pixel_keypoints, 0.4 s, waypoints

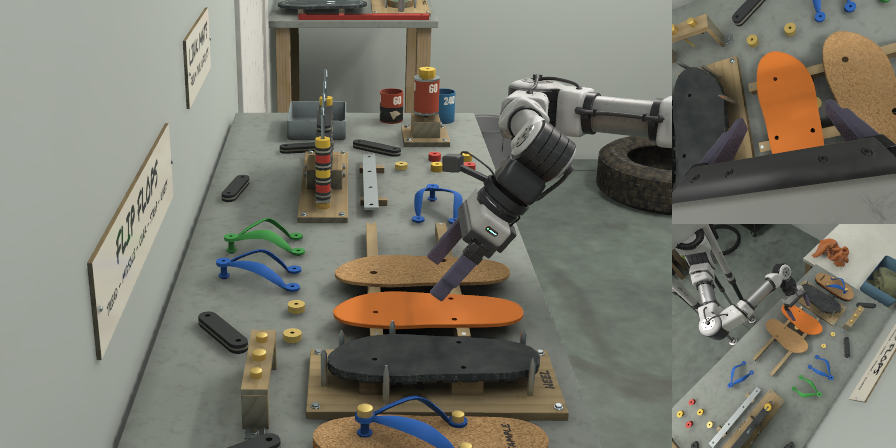R 145 67 1475, -59 73 33, 5 -38 93, 110. Camera 711, 0 -93 -38

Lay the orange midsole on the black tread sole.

R652530520602655520598593519
